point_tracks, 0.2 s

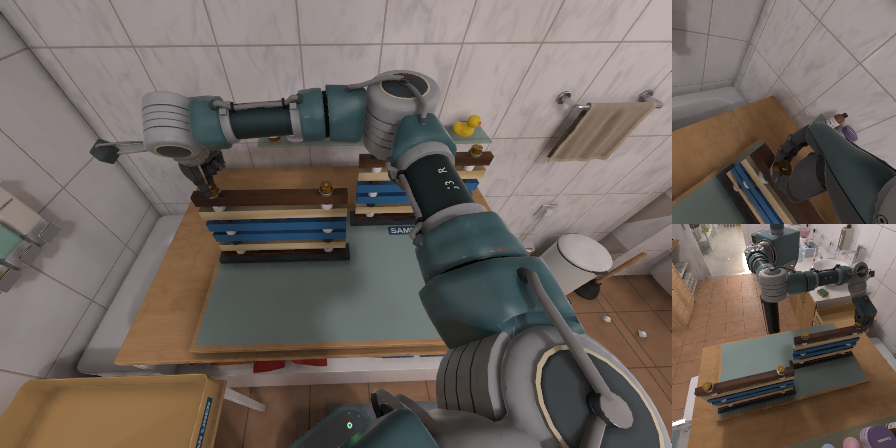R -287 -81 566, -1 64 76, -39 -71 59, 14, tips 16 33 124, 24 58 125, 7 66 126, -10 40 62, -21 39 56. Base. Head -32 50. Camera 1525, 0 -65 -76
0: (181.9, 138.4, 0.474)
1: (207.1, 191.7, 0.556)
2: (205.7, 182.0, 0.576)
3: (0.016, 0.033, 0.124)
4: (0.024, 0.058, 0.125)
5: (0.007, 0.066, 0.126)
6: (-0.010, 0.040, 0.062)
7: (-0.021, 0.039, 0.056)
base: (0.000, 0.000, 0.000)
head: (-0.559, 0.866)

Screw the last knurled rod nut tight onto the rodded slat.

0: (181.5, 138.1, 0.475)
1: (204.8, 189.6, 0.560)
2: (208.2, 183.5, 0.573)
3: (0.018, 0.064, 0.110)
4: (0.021, 0.043, 0.119)
5: (0.005, 0.045, 0.117)
6: (-0.010, 0.040, 0.059)
7: (-0.021, 0.039, 0.054)
base: (0.000, 0.000, 0.001)
